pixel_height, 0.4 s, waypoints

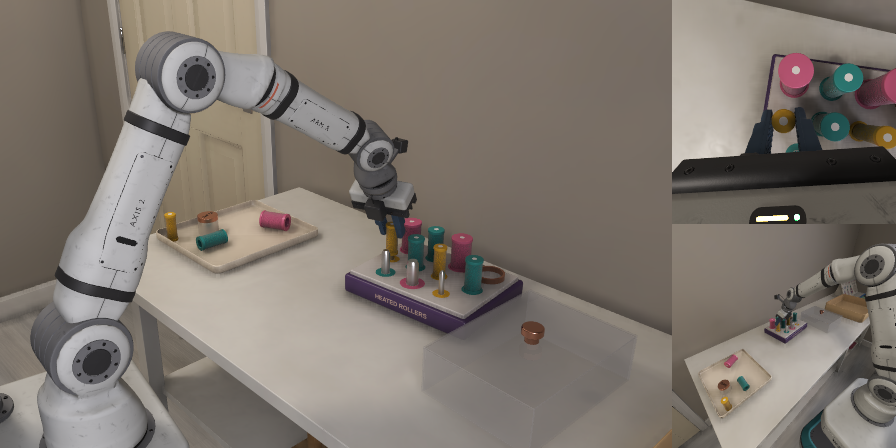R 102 564 1264, 23 88 42, 88 0 -48, 24. Camera 676, 0 40 92, 100 1 0

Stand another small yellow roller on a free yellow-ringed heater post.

R391235098500500500494
